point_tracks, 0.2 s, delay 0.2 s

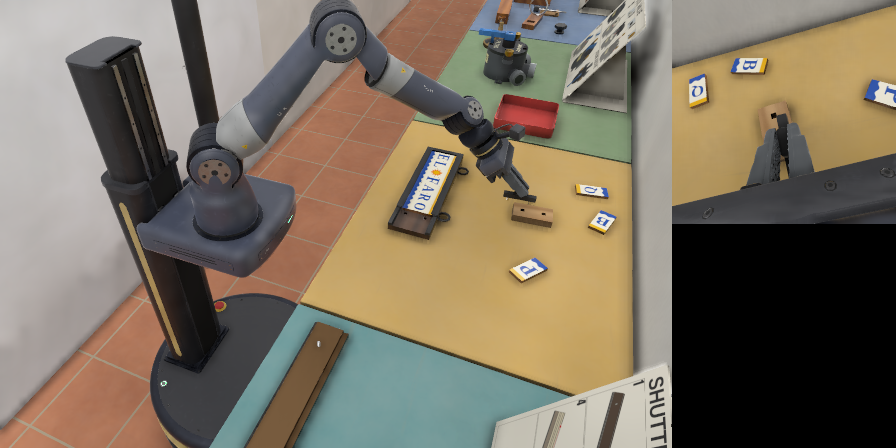R 424 -81 1141, 68 69 26, -35 61 -71, 11. Base. Camera 795, -1 -75 -67
0: (489.9, 149.4, 1.109)
1: (521.8, 183.8, 1.152)
2: (520.6, 191.5, 1.130)
base: (0.000, 0.000, 0.000)

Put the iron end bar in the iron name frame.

0: (449.7, 148.4, 1.107)
1: (483.0, 185.9, 1.141)
2: (481.3, 190.6, 1.127)
